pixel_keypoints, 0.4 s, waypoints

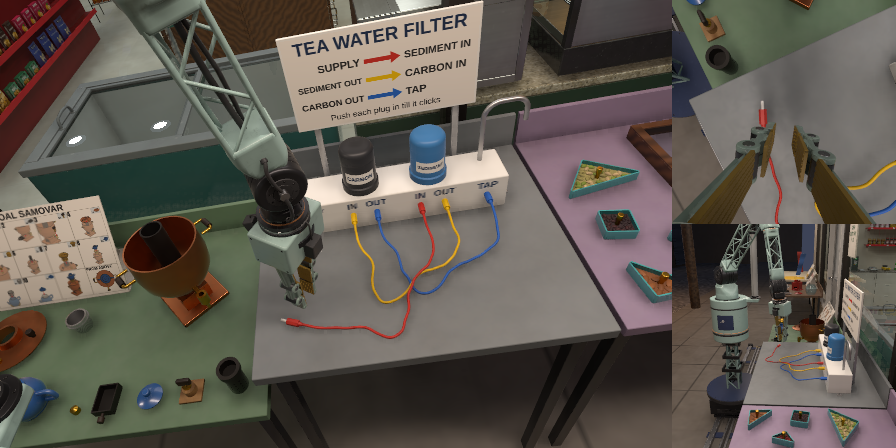R -70 143 932, 7 65 76, 47 -69 54, 28. Camera 832, -15 -69 -71

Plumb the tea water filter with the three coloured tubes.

R446580510450641505459613509
